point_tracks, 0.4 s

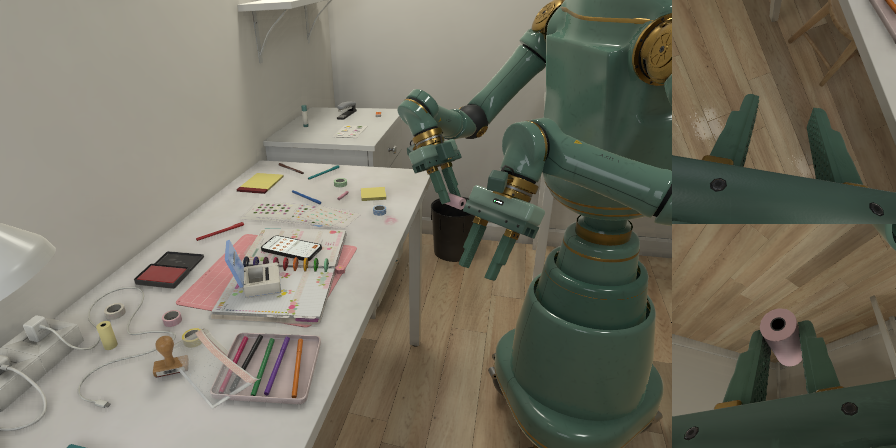R 256 -63 1112, 34 94 -4, 80 -26 54, 25. L 232 68 802, -36 92 12, -61 -33 72, 41. Base. Camera 1382, -7 -88 -46
0: (430.4, 145.3, 1.117)
1: (442.1, 197.5, 1.100)
2: (455.6, 192.8, 1.124)
10: (508.2, 196.3, 0.787)
11: (463.2, 257.8, 0.824)
12: (494.0, 272.8, 0.780)
base: (0.000, 0.000, 0.000)

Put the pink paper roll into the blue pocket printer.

0: (430.5, 145.6, 1.116)
1: (443.0, 197.5, 1.100)
2: (455.0, 193.3, 1.122)
10: (508.2, 196.8, 0.787)
11: (463.2, 258.3, 0.824)
12: (494.0, 273.3, 0.780)
base: (0.042, 0.037, -0.056)
